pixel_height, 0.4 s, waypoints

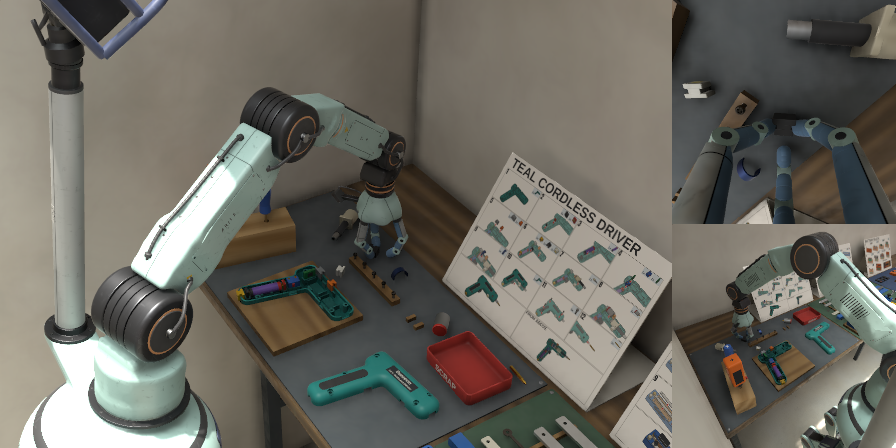R 87 1244 1594, 0 100 1, 77 0 63, 27, tips 0 -19 148, 16 10 146, -23 13 147. Base. Camera 1263, 0 59 80, 100 0 0

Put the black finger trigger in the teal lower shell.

R374241040500505500485t500505498i496493497m500500500 B500500500
